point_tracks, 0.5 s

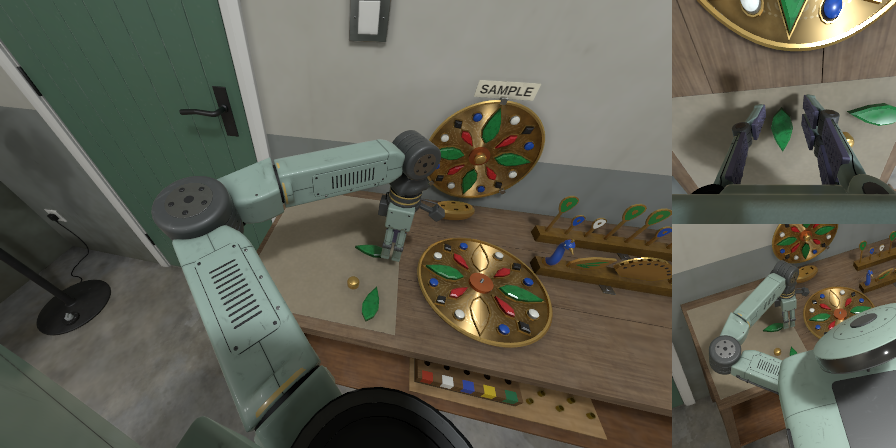R 141 52 626, 1 71 70, -32 67 -68, 47. Base. Camera 1307, 0 -72 -70
0: (400.7, 207.2, 0.542)
1: (394.4, 234.5, 0.649)
2: (389.9, 254.2, 0.603)
base: (0.000, 0.000, 0.000)

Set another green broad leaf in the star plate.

0: (382.0, 204.0, 0.555)
1: (378.4, 231.2, 0.662)
2: (373.3, 250.3, 0.617)
